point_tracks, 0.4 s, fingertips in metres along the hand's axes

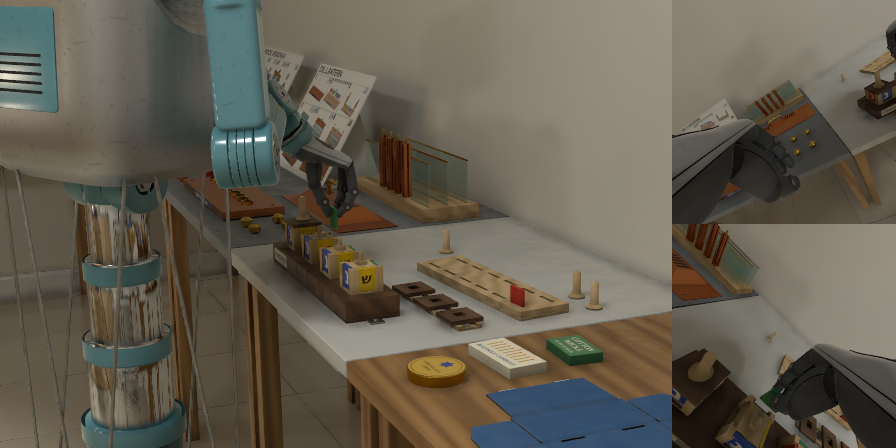R -6 -27 1951, 8 97 25, 94 -15 31, 1, tips 15 39 124, 22 55 125, 4 55 125. L -363 -175 2216, 15 98 14, -85 20 -49, 12, tips 15 -33 124, 21 -60 126, 4 -61 125. Base. Camera 553, -3 -97 -23
0: (326.3, 139.8, 1.921)
1: (326.2, 208.5, 1.948)
2: (337.3, 206.8, 1.954)
3 thumb: (0.015, 0.039, 0.124)
4 index: (0.022, 0.055, 0.125)
5 middle: (0.004, 0.055, 0.125)
10: (141.2, 74.0, 2.200)
11: (144.1, 135.8, 2.209)
12: (159.3, 133.2, 2.224)
13 thumb: (0.015, -0.033, 0.124)
14 index: (0.021, -0.060, 0.126)
15 middle: (0.004, -0.061, 0.125)
base: (0.000, 0.000, 0.000)

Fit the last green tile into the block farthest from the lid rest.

0: (325.8, 141.9, 1.923)
1: (325.4, 210.5, 1.949)
2: (336.2, 208.9, 1.955)
3 thumb: (0.016, 0.049, 0.121)
4 index: (0.021, 0.049, 0.124)
5 middle: (0.004, 0.052, 0.124)
10: (141.2, 73.9, 2.200)
11: (144.2, 135.7, 2.209)
12: (159.2, 133.1, 2.224)
14 index: (0.021, -0.061, 0.126)
